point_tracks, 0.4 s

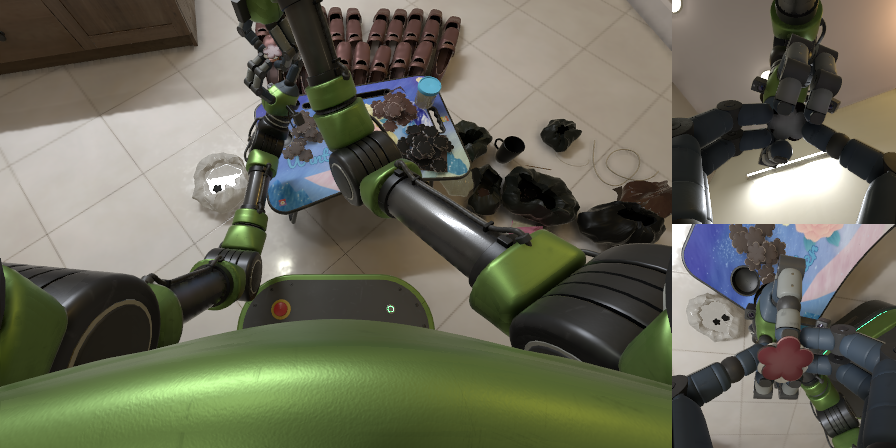R -120 -321 581, 8 41 91, 82 49 -29, 22, tips 0 -20 129, 12 20 130, -12 19 130. L -125 -326 561, 0 -36 -93, 75 -62 24, 22, tips 0 22 129, 12 -17 131, -12 -17 131. Camera 1000, 0 -36 -93
0: (254.4, -6.6, 0.472)
1: (266.3, 57.8, 0.588)
2: (282.6, 64.7, 0.575)
3: (0.000, -0.020, 0.129)
4: (0.012, 0.020, 0.130)
5: (-0.012, 0.019, 0.130)
10: (280.6, 99.8, 0.673)
11: (278.6, 47.4, 0.566)
12: (260.9, 57.9, 0.556)
13: (0.000, 0.022, 0.129)
14: (0.012, -0.017, 0.131)
15: (-0.012, -0.017, 0.131)

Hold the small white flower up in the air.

0: (254.4, -6.6, 0.472)
1: (266.3, 57.8, 0.588)
2: (282.5, 64.7, 0.575)
4: (0.012, 0.019, 0.130)
10: (280.6, 99.8, 0.673)
11: (279.6, 46.8, 0.567)
12: (259.9, 58.5, 0.556)
13: (0.000, 0.024, 0.129)
14: (0.012, -0.019, 0.131)
15: (-0.012, -0.019, 0.131)
